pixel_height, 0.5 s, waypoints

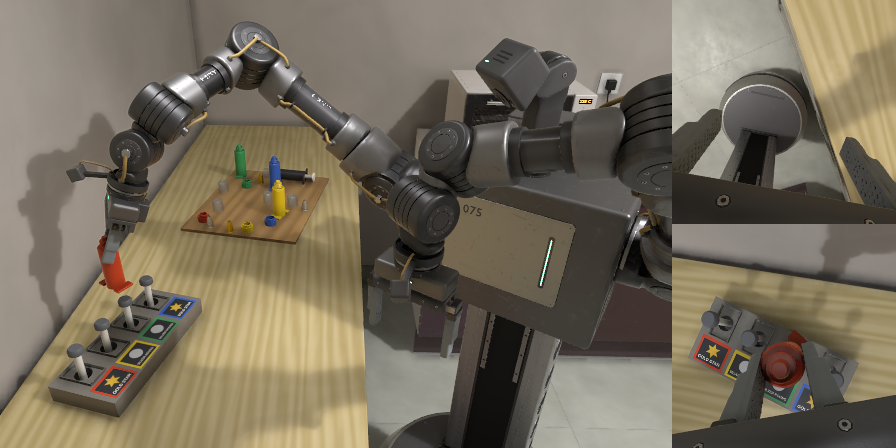R -416 531 827, -37 92 -15, -37 0 93, 34. L 117 529 609, 0 100 0, -81 0 58, 110. Base. Camera 742, 1 49 87, 100 -1 0

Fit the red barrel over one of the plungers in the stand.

R063305190499465501467 L409330214 B500500500
